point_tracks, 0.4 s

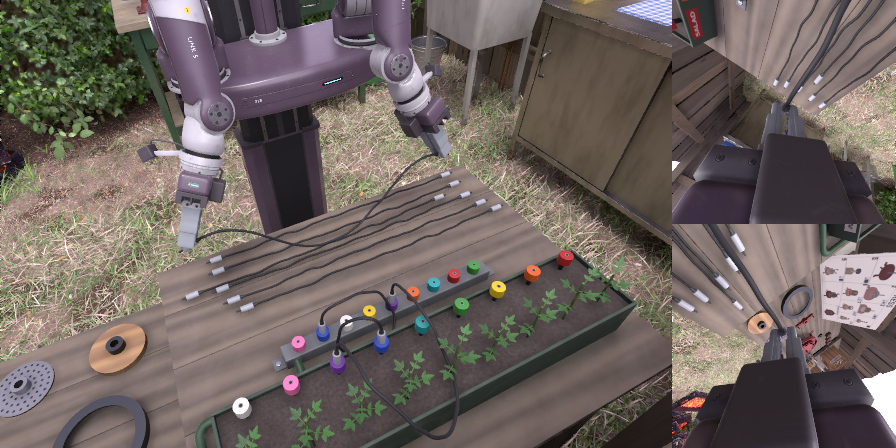R -261 26 710, -25 94 24, 18 29 -94, 11. L 222 -160 857, 55 58 60, -56 -27 78, 11. Base. Camera 706, -6 -71 -70
0: (198.1, 171.4, 0.681)
1: (188.1, 234.7, 0.724)
2: (185.2, 240.5, 0.695)
10: (415.4, 104.6, 0.785)
11: (434.1, 146.7, 0.869)
12: (445.3, 148.6, 0.845)
base: (0.000, 0.000, 0.000)

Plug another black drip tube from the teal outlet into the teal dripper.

0: (206.7, 153.7, 0.614)
1: (209.2, 229.9, 0.645)
2: (205.6, 232.4, 0.625)
10: (425.3, 82.3, 0.723)
11: (442.2, 138.6, 0.791)
12: (451.0, 138.3, 0.776)
